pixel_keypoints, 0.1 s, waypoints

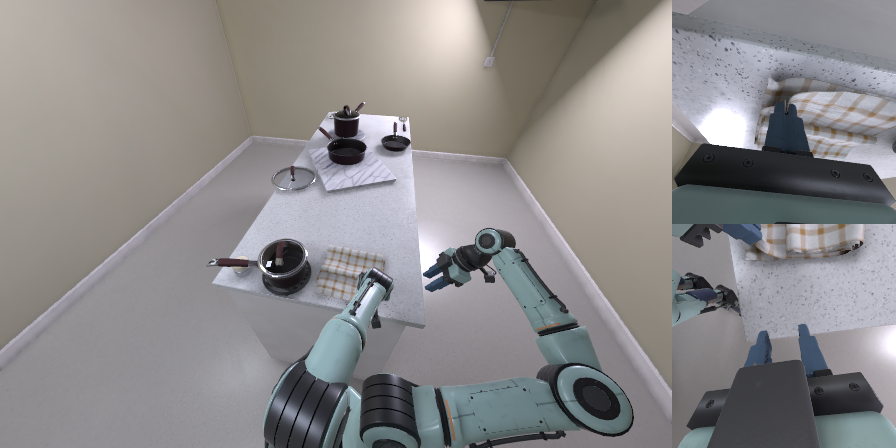R 294 179 701, -43 60 67, 16 -68 71, 37. L 116 226 744, 8 37 93, -98 -14 14, 2. Camera 1623, 0 -72 -69

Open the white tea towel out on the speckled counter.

R623556501593596500591572500 L533591498526596499536599497
